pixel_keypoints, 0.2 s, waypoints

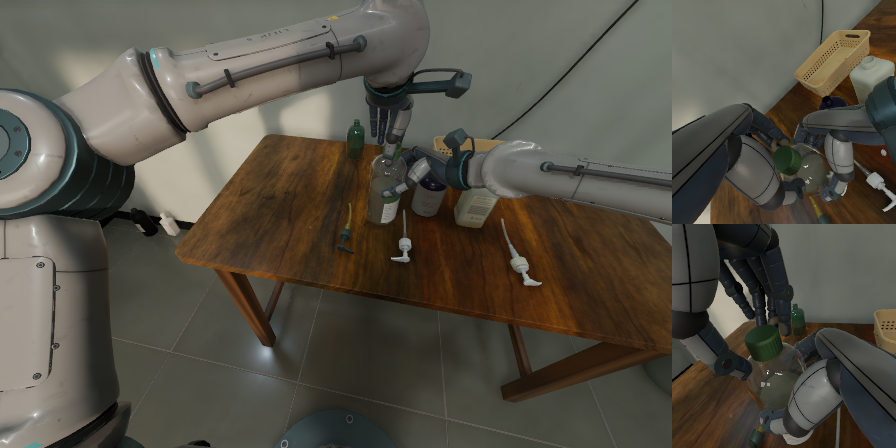R 107 -92 529, -76 37 53, 11 -73 67, 64, tips 15 9 123, 21 89 123, 4 86 123, -13 83 120, -28 83 106. L 105 -138 475, 1 69 72, -32 69 -65, 45, tips 15 -18 122, 21 -78 123, 4 -78 123, -13 -78 119, -28 -79 107. Camera 492, 0 -68 -73

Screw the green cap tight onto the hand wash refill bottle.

R606386498551448508549417489t504546482i500478500m500483497r500494500l500500500 L567282496560402492550372504t500500500i500500500m500500500l500500500
